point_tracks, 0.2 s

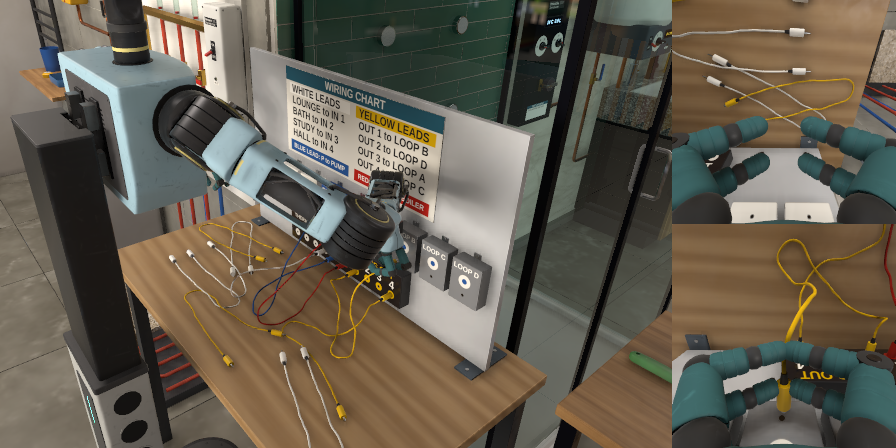R 104 114 1241, 0 87 49, -64 -38 66, 0, tips 19 -4 108, 19 7 108, -19 11 107, -19 -11 107. L -341 -103 1581, 2 86 50, -63 -38 68, 24, tips 19 20 109, 19 -20 109, -19 -20 109, -19 20 109. Base. Camera 884, 1 -87 -49
0: (383.3, 227.6, 1.182)
1: (384.0, 275.2, 1.235)
2: (377.8, 271.3, 1.248)
3: (0.019, -0.004, 0.108)
4: (0.019, 0.007, 0.108)
5: (-0.019, 0.011, 0.107)
6: (-0.019, -0.011, 0.107)
10: (212.0, 148.9, 1.520)
11: (213.8, 185.0, 1.596)
12: (221.2, 190.1, 1.565)
13: (0.019, 0.020, 0.109)
14: (0.019, -0.020, 0.109)
15: (-0.019, -0.020, 0.109)
16: (-0.019, 0.020, 0.109)
base: (0.000, 0.000, 0.000)

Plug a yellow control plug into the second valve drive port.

0: (384.9, 227.9, 1.184)
1: (385.9, 275.3, 1.237)
2: (379.7, 271.4, 1.251)
3: (0.019, 0.009, 0.097)
4: (0.019, -0.012, 0.090)
5: (-0.019, -0.006, 0.092)
6: (-0.019, 0.006, 0.092)
10: (211.9, 148.9, 1.520)
11: (213.7, 185.0, 1.595)
12: (221.1, 190.1, 1.565)
13: (0.019, 0.021, 0.109)
14: (0.019, -0.021, 0.109)
15: (-0.019, -0.021, 0.109)
16: (-0.019, 0.021, 0.109)
